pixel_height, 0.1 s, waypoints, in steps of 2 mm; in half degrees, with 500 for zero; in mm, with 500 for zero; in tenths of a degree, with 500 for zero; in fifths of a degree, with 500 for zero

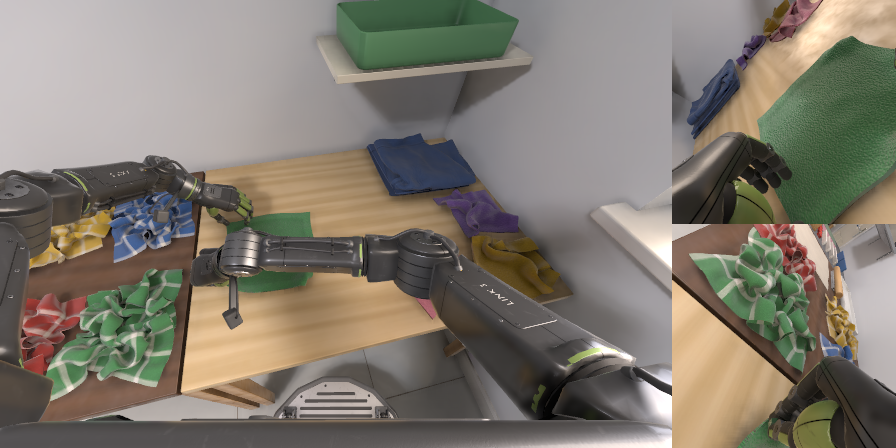R -259 563 271, -2 95 31, -100 -1 -4, 0, tips 15 40 126, 20 51 126, 3 52 126, -13 47 122, -28 49 109. L -282 581 463, 7 99 10, -99 8 -9, 42, tips 15 -18 124, 21 -76 126, 4 -75 126, -12 -76 121, -27 -78 109. Base. Head 0 52. Camera 1393, 0 79 62, 100 0 0

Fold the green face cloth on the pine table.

R224279415500500501500t504534484i499482491m501490495r500500500l500501500 L236222401500507500499t500500500i500501499m500501499r500499500l500499500 B500500500 E500496
